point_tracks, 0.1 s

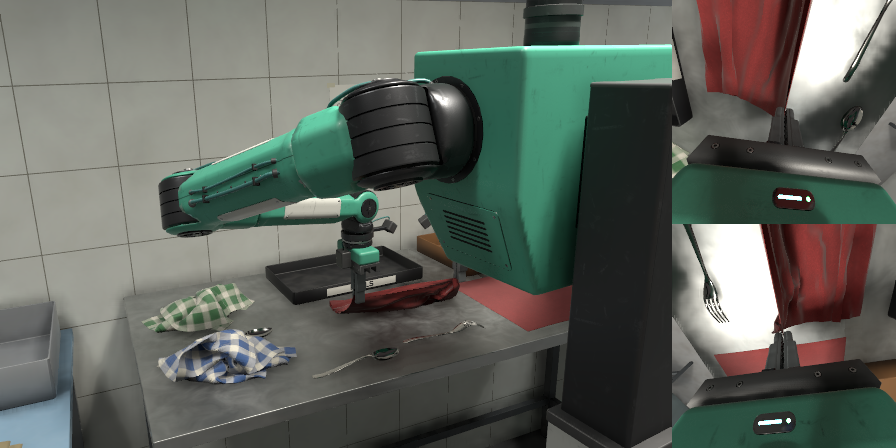R 293 124 1345, 3 96 26, -41 -23 88, 2. L 50 159 1243, 3 96 28, 43 24 -87, 2. Base. Camera 567, -3 -96 -27
0: (460.3, 226.5, 1.314)
1: (461.4, 276.7, 1.335)
2: (455.9, 273.8, 1.355)
10: (356.5, 243.6, 1.208)
11: (360.0, 297.3, 1.233)
12: (355.4, 293.7, 1.252)
base: (0.000, 0.000, 0.000)

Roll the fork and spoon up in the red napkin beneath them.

0: (455.6, 208.6, 1.318)
1: (457.4, 259.0, 1.339)
2: (451.5, 256.2, 1.360)
10: (351.0, 224.0, 1.212)
11: (354.3, 278.1, 1.235)
12: (349.4, 274.6, 1.256)
